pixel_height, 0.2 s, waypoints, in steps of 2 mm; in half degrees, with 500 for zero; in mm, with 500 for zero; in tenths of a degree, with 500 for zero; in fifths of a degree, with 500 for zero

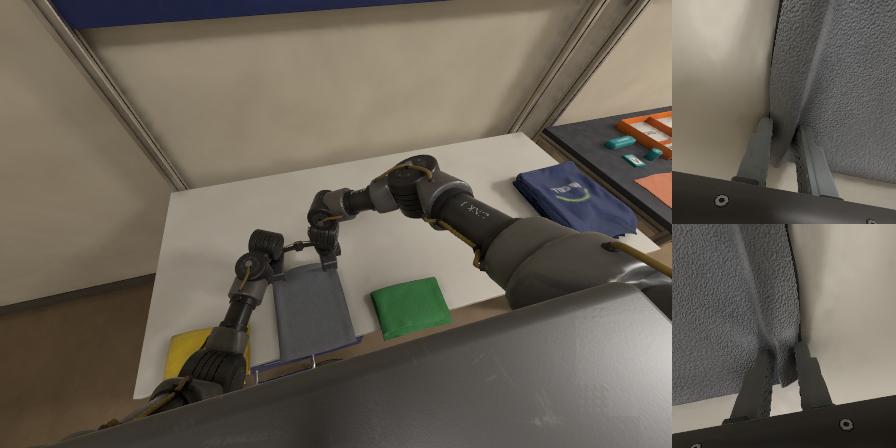R -31 765 374, 0 100 0, -25 0 97, 21. L -186 765 335, 0 100 1, 25 1 -97, 21. Base. Head -14 54. Camera 1604, 0 81 58, 100 0 0

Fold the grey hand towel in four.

R327265417500500500496 L280276418499500500496 B500500500 E500500
